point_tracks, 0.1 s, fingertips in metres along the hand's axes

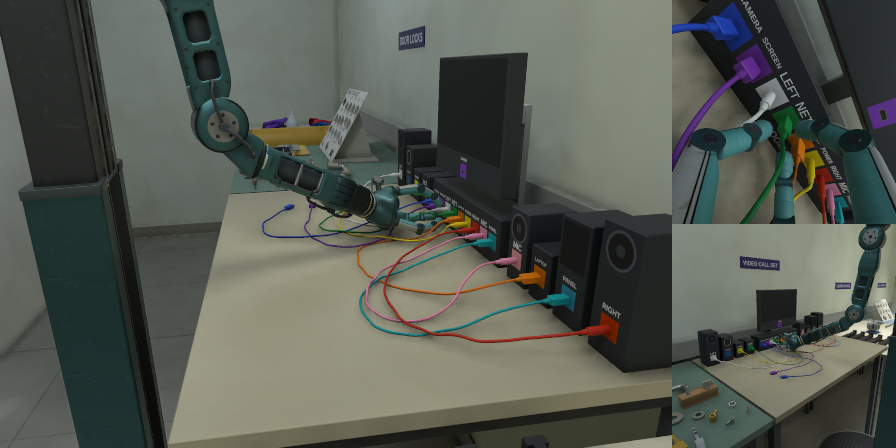R 217 -24 1086, 98 10 17, 19 -24 -95, 29, tips 0 -22 153, 19 11 153, -21 12 152. Base. Camera 1210, -3 -95 -30
0: (380.6, 206.7, 1.065)
1: (428.8, 215.2, 1.109)
2: (437.3, 209.4, 1.062)
3 thumb: (0.000, -0.022, 0.153)
4 index: (0.019, 0.011, 0.153)
5 middle: (-0.021, 0.012, 0.152)
base: (0.000, 0.000, 0.000)

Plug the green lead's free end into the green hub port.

0: (379.8, 204.0, 1.062)
1: (428.6, 212.4, 1.103)
2: (436.1, 207.1, 1.062)
3 thumb: (0.000, -0.017, 0.153)
4 index: (0.015, 0.009, 0.153)
5 middle: (-0.018, 0.010, 0.152)
